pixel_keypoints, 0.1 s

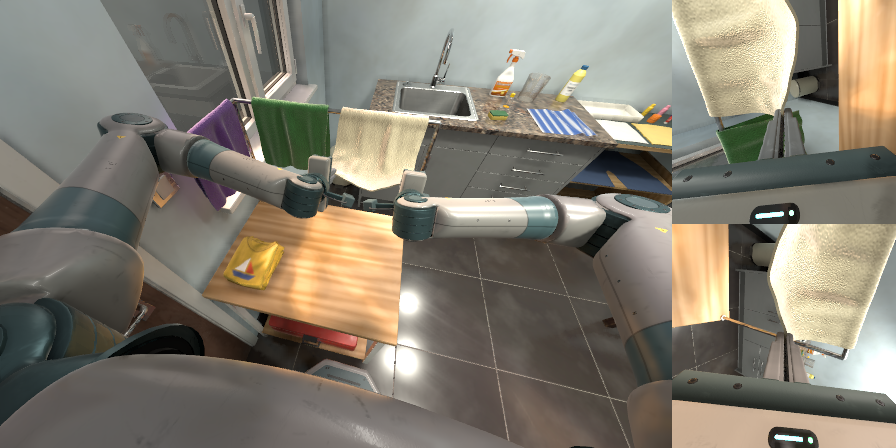R 197 -112 645, 21 -39 90, 11 -90 -42, 3. L -13 -153 677, 21 -39 90, -12 90 41, 4. Base. Head 14 52. Camera 1619, 0 -61 -79

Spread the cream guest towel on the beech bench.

R576428408569431432570424441 L482407414492419438494401440 E501500
